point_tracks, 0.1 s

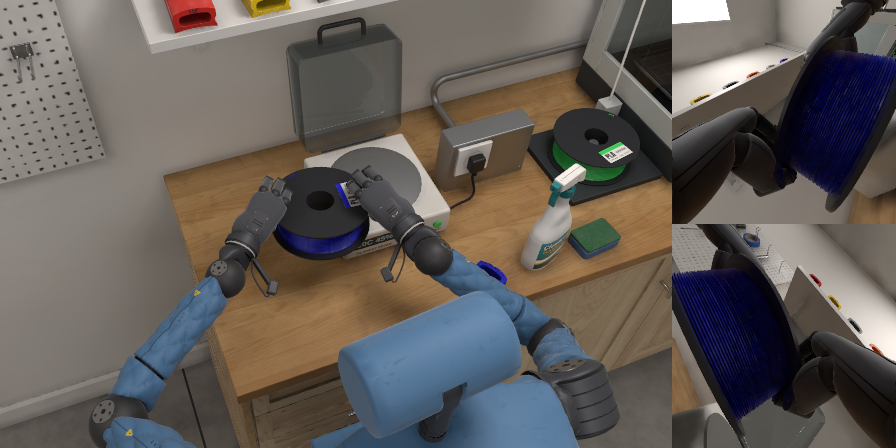R 44 -76 1433, -34 -42 84, -55 -64 -54, 6, tips 16 31 123, 24 56 124, 6 52 123, -13 52 121. L -115 -57 1411, 7 -43 90, -52 76 40, 8, tips 16 -29 123, 24 -54 123, 6 -53 123, -13 -52 121. Camera 1247, 2 -63 -77
0: (380.4, 209.1, 1.332)
1: (360.4, 189.3, 1.440)
2: (353.3, 180.6, 1.426)
3: (0.016, 0.031, 0.123)
4: (0.024, 0.056, 0.124)
5: (0.006, 0.052, 0.123)
6: (-0.013, 0.052, 0.121)
10: (267.2, 219.9, 1.303)
11: (273.2, 199.8, 1.417)
12: (280.1, 188.8, 1.406)
13: (0.016, -0.029, 0.123)
14: (0.024, -0.054, 0.123)
15: (0.006, -0.053, 0.123)
16: (-0.013, -0.052, 0.121)

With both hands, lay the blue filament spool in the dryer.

0: (394.2, 194.3, 1.352)
1: (372.6, 174.9, 1.458)
2: (367.4, 168.3, 1.447)
3: (0.017, 0.042, 0.120)
4: (0.024, 0.051, 0.122)
6: (-0.013, 0.051, 0.121)
10: (284.4, 204.8, 1.322)
11: (290.5, 184.5, 1.434)
12: (295.4, 176.8, 1.426)
13: (0.018, -0.040, 0.121)
14: (0.024, -0.050, 0.122)
15: (0.006, -0.052, 0.123)
16: (-0.014, -0.051, 0.121)
